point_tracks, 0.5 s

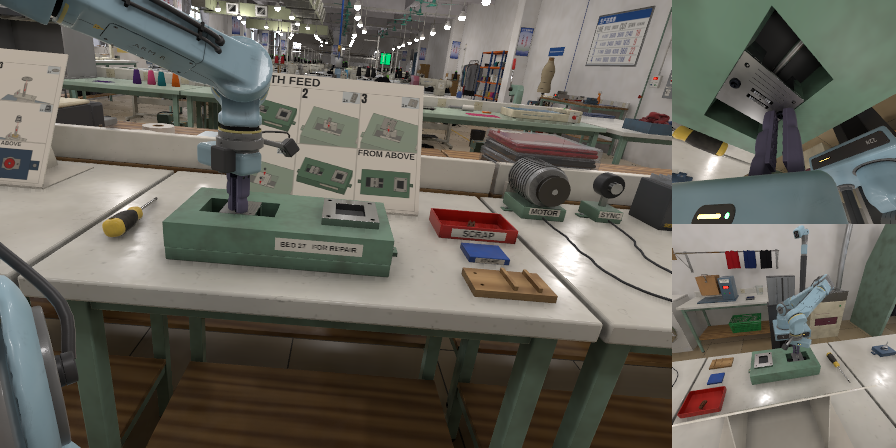R -153 -32 656, -9 93 36, 81 28 -52, 7. Base. Camera 298, 8 -93 -36
0: (239.2, 126.3, 0.613)
1: (232.8, 200.9, 0.663)
2: (244.7, 205.2, 0.649)
base: (0.000, 0.000, 0.000)

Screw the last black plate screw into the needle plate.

0: (241.5, 126.4, 0.614)
1: (228.5, 201.1, 0.660)
2: (253.6, 204.9, 0.654)
